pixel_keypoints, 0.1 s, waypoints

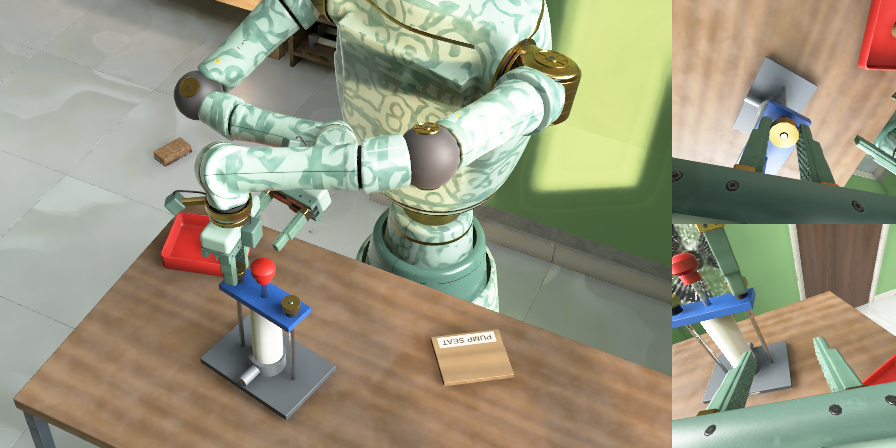R -124 15 1740, -59 74 -32, -79 -44 44, 64. L -157 71 1616, 1 71 70, 38 -65 66, 28. Base. Camera 1394, 1 -71 -70

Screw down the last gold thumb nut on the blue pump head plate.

R468436500445529500408498500 L394485500408556497391578503 B500500500
